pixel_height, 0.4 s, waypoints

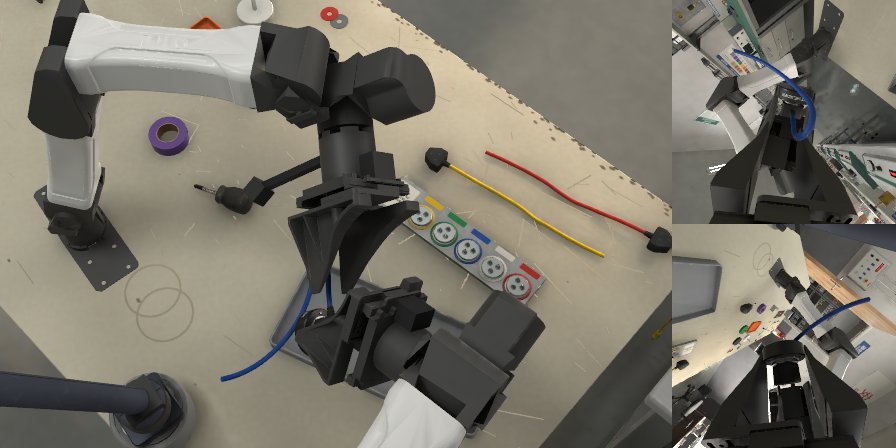R -48 830 287, -68 33 66, -68 -62 -39, 49. L -38 788 330, 8 27 -96, 72 65 25, 38. Camera 1068, -4 89 45, 100 4 0

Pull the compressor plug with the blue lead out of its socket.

R321335237500500500490 L333295269499501502500
